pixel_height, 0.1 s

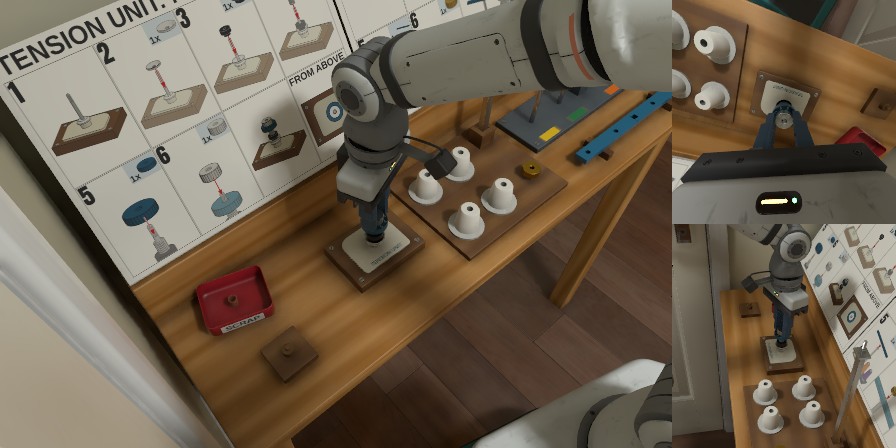R 20 584 452, 0 100 -1, -48 0 -88, 24. Camera 676, -4 80 60, 100 6 0

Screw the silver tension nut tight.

R374212092500485500515
